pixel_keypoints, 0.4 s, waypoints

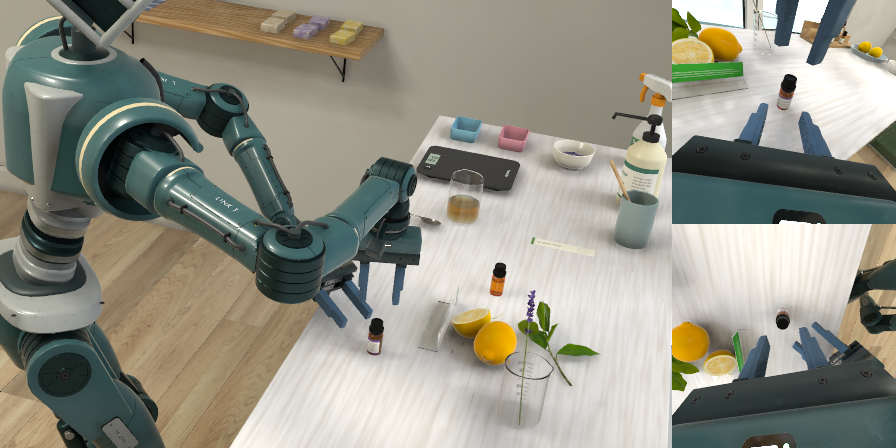R 71 115 1706, -7 88 47, -100 -8 -1, 43. L 29 155 1777, 55 67 -50, -79 23 -57, 44. Camera 994, 8 -88 -46

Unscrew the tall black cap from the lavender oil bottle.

R549510498561608498523604498 L478564498501644498531628498
